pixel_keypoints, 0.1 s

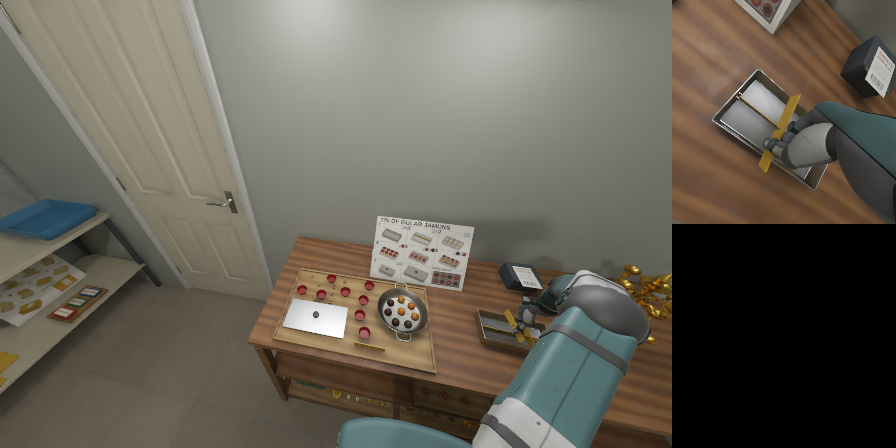R 654 382 781, -15 98 11, 30 -6 95, 0, tips 37 51 119, 21 47 121, 6 40 64. Base. Camera 890, 0 -78 -63

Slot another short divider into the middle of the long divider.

R699616516691666517688661516t494500501i500499499m500501501 B500500500
